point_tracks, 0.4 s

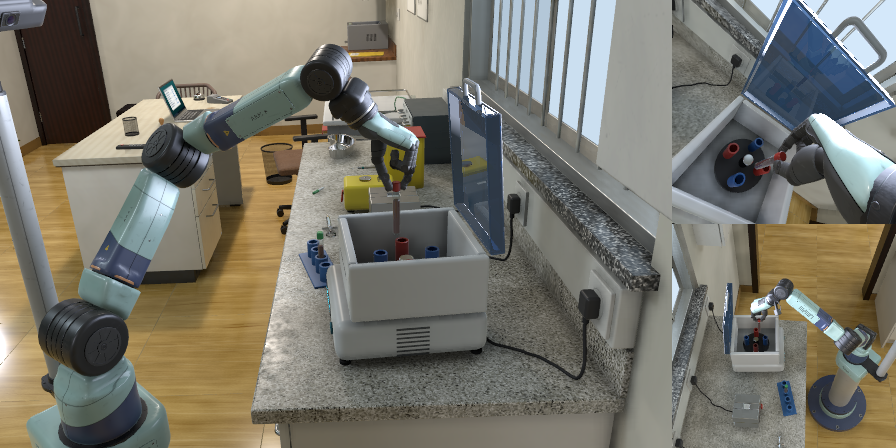R 108 -73 1100, 5 92 38, 100 -8 5, 2, tips 15 35 124, 16 60 125, 6 45 63, -10 43 56, -22 42 51. Camera 666, -5 -92 -38
0: (393.5, 116.8, 1.055)
1: (388.6, 182.9, 1.100)
2: (400.8, 182.0, 1.101)
3: (0.015, 0.035, 0.124)
4: (0.016, 0.060, 0.125)
5: (0.006, 0.045, 0.063)
6: (-0.010, 0.043, 0.056)
7: (-0.022, 0.042, 0.051)

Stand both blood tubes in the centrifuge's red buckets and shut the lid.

0: (410.0, 138.6, 1.032)
1: (405.2, 205.2, 1.078)
2: (416.4, 204.3, 1.079)
3: (0.017, 0.046, 0.121)
4: (0.018, 0.049, 0.121)
